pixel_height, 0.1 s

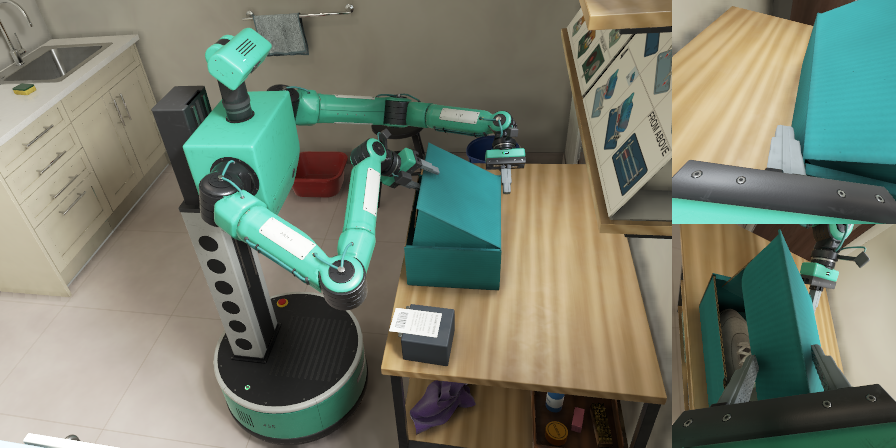R 129 887 1318, 71 63 31, 69 -70 -17, 65. L 372 1001 1379, -11 57 -81, -99 0 14, 0. Base. Camera 1116, -8 61 79, 99 13 0

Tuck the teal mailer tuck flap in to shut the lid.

R422185203497501488497 L506189115500500500500 B500500500
